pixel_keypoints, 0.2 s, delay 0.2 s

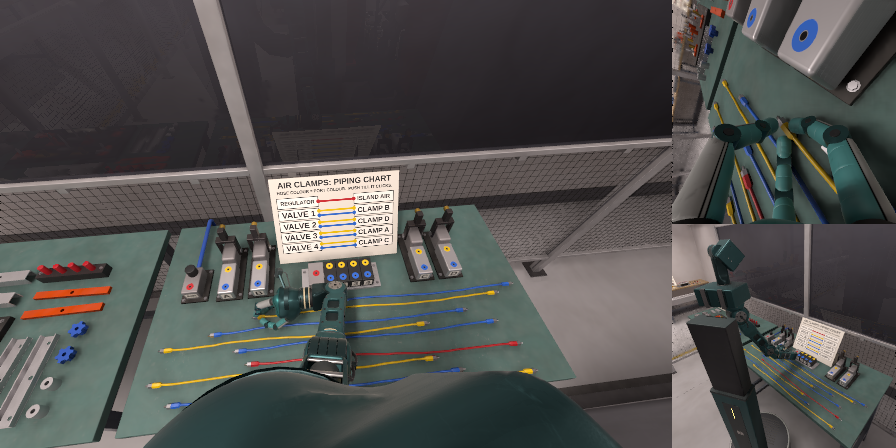R -225 277 819, -78 46 43, 62 44 65, 15, tips 0 -17 152, 13 8 153, -14 8 152. Base. Head -34 51. Camera 830, 0 -63 -78

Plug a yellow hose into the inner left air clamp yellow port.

R453615501422633505429636498t500507500i499500499m500500500 B500500500
